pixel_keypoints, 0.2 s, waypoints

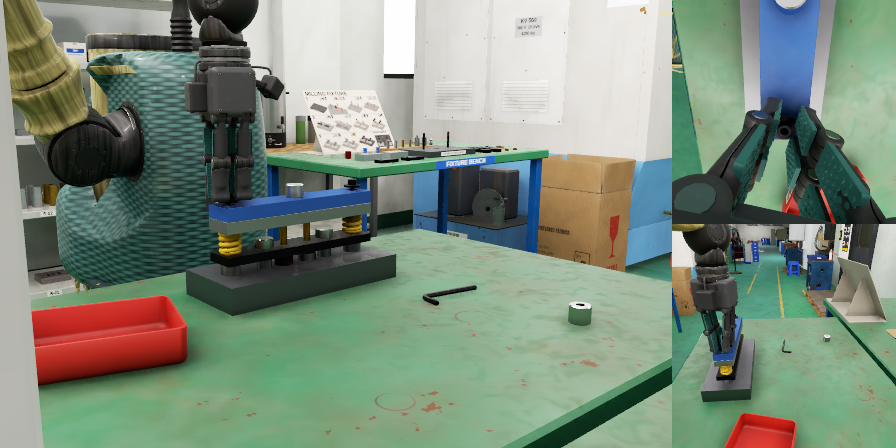R -138 -49 879, 0 98 19, 42 17 -89, 17. Base. Camera 1125, 0 -98 -19

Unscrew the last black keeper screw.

R390301500391441491395444509 B500500500
